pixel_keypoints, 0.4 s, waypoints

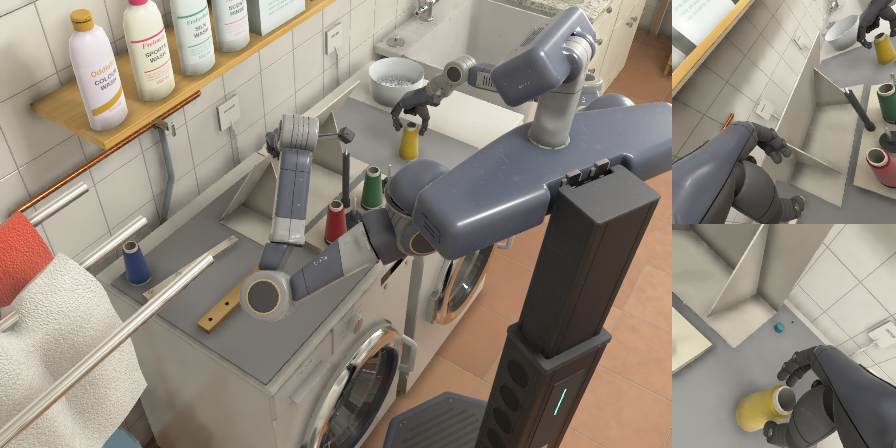R 207 -268 1885, 0 72 70, -90 -30 31, 51, tips 15 14 124, 24 80 125, 7 80 126, -10 40 66, -21 39 59. L -96 -123 1464, -10 64 76, 18 77 -61, 48, tips 15 -15 124, 24 -78 126, 6 -78 125, -10 -40 66, -22 -39 60. Base. Camera 1229, 0 -72 -70

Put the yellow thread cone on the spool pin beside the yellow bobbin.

R576301500585362499560351501t500500500i500500500m500500500r500500500l500500500 L450383490458465482448433488t500500500i500500500r500500499l500500500 B500500500
